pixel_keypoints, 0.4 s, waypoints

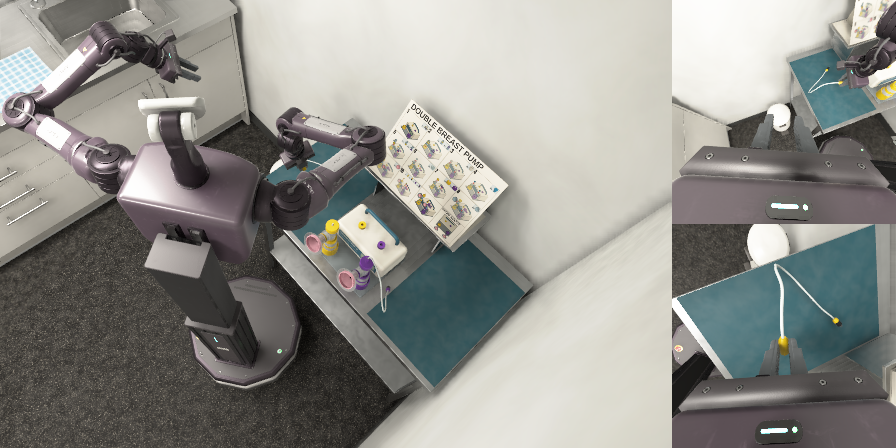R -122 -212 1654, 12 27 96, 89 -46 2, 13. L -443 -474 1421, 57 7 82, 30 91 -29, 29. Base. Camera 1553, 7 -44 -90

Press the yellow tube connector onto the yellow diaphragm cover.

R455388502460411502465407502 L325253500 B498497489
